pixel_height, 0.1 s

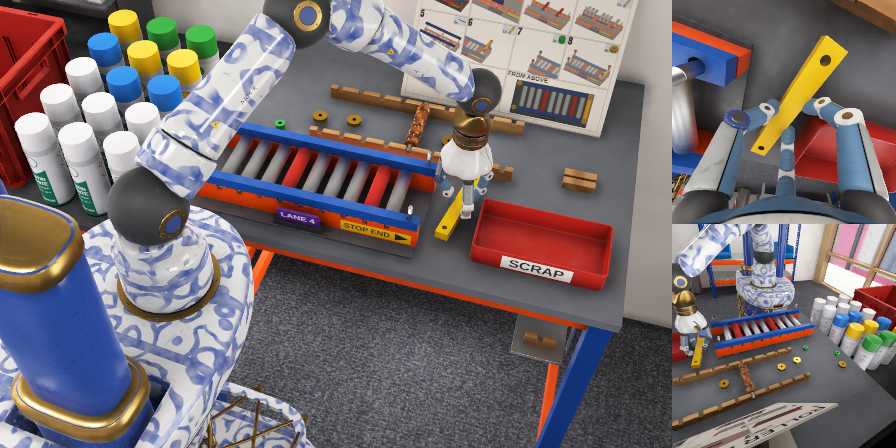R 218 1039 973, -1 100 0, 88 1 -48, 32, tips 0 -14 150, 22 19 148, -22 19 147. Base. Camera 1077, -1 75 66, 100 1 0

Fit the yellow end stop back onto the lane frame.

R451184078500493502485t500541469i487470488m515468486 B500500500
